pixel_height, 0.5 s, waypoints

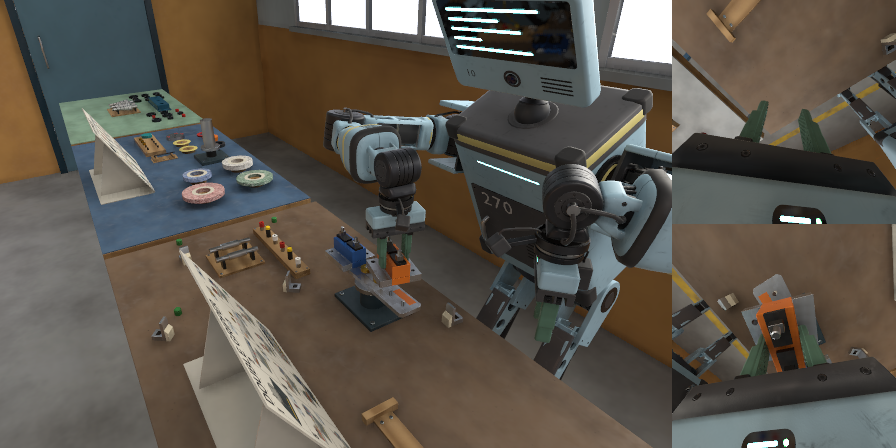R 104 533 841, -1 100 1, -96 -1 -27, 40. L 297 472 556, -1 100 -1, 33 1 94, 44. Base. Camera 701, -2 47 88, 100 3 0

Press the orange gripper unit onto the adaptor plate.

R392265152500470500490 L542322229
